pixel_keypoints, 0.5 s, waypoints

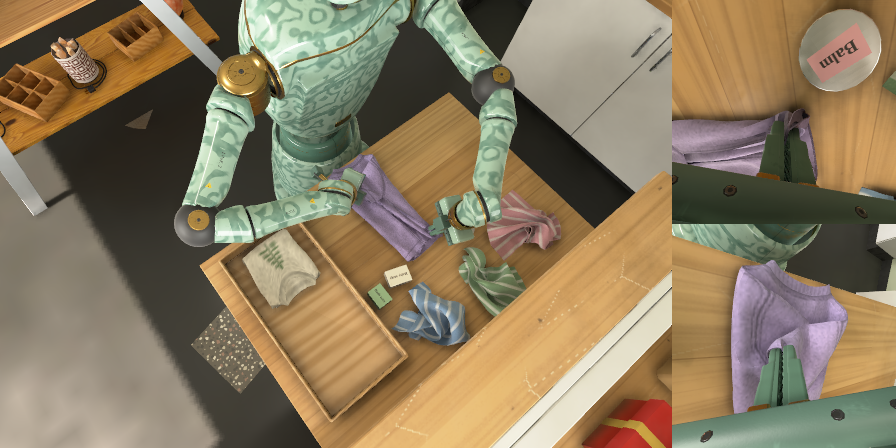R 55 -99 1073, 28 -20 94, 38 -87 -30, 2. L 259 15 1040, -26 25 93, 26 95 -18, 3. Base. Camera 1011, -1 -34 -94

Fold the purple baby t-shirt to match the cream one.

R508452500518448499520441501 L622490504598516503595500505 B500500500
